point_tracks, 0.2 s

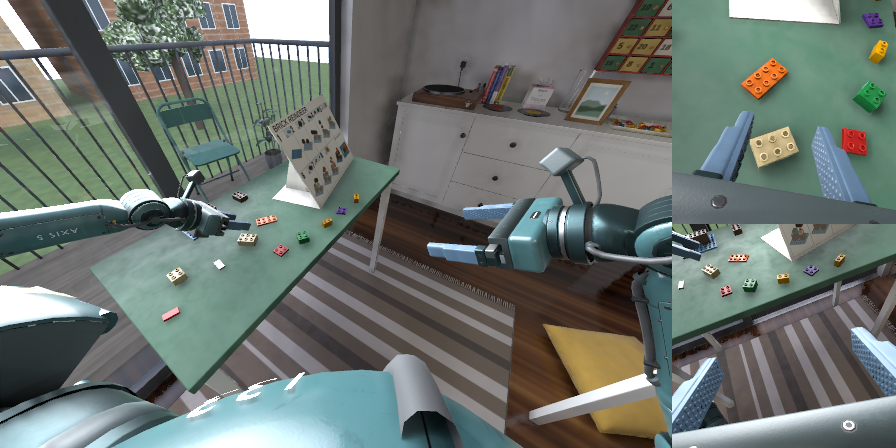R 199 10 373, -54 0 84, 73 -49 47, 110. L -264 -6 602, 43 10 90, 82 38 -43, 51. Base. Camera 483, 0 -75 -67
0: (552.3, 231.3, 0.272)
1: (434.1, 250.6, 0.342)
2: (471.8, 211.2, 0.404)
10: (192.4, 214.9, 0.494)
11: (245.5, 225.9, 0.587)
12: (228.8, 216.0, 0.617)
base: (0.000, 0.000, 0.000)

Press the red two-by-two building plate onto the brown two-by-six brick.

0: (552.3, 231.4, 0.272)
1: (434.1, 250.7, 0.342)
2: (471.8, 211.3, 0.404)
10: (210.1, 221.8, 0.480)
11: (261.4, 232.8, 0.573)
12: (243.5, 222.4, 0.604)
